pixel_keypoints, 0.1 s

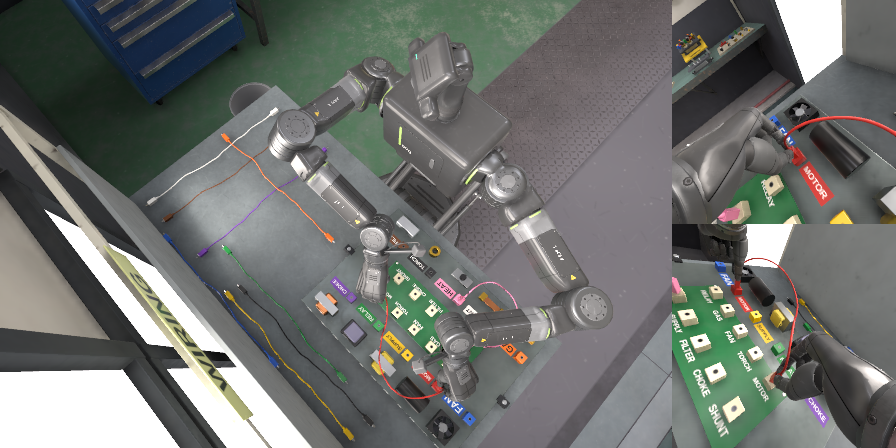R 124 191 1088, 18 38 91, -24 91 -33, 0, tips 16 37 124, 17 52 124, 6 45 64, -10 42 57, -22 41 51. L 272 413 1016, -15 43 89, -52 -80 30, 0, tips 16 -40 123, 17 -55 124, 7 -45 64, -10 -42 57, -22 -41 52. Base. Camera 1169, -1 -33 -94

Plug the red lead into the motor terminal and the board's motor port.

R540589501545594504542612500t499488501i497516501m500499509r500498508l501497507 L625736502601731504609749500t499515501i498487501m499501508r500501507l501502506 B500500500
